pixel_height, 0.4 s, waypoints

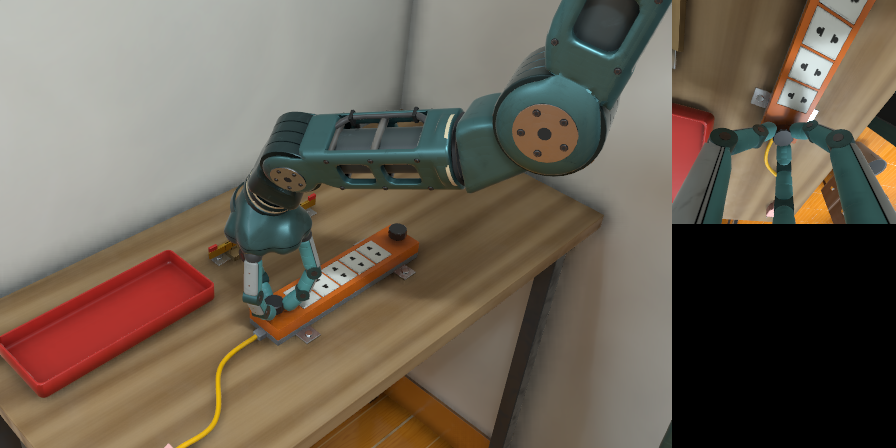R -37 685 734, 8 99 -9, 60 -12 -79, 18, tips 0 -19 152, 14 8 152, -14 8 152. Base. Camera 733, 3 61 79, 100 -5 0

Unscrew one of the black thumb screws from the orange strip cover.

R273299048500463502485t500515492i483488489m517489489 B500500500
